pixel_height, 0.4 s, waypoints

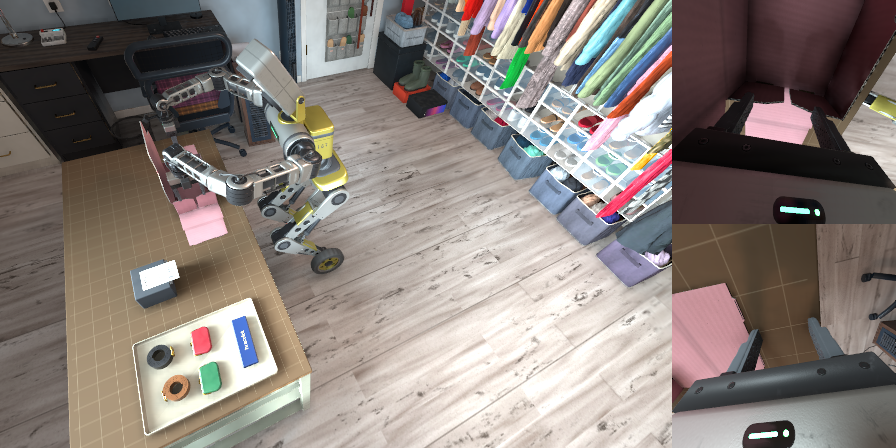R -716 1092 1299, 0 100 0, -46 0 89, 65. L -510 1014 888, -1 100 0, 90 0 43, 80. Base. Camera 1104, 5 80 60, 100 -6 0

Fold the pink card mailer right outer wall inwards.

R175141011500500500500 L192195079499501500501
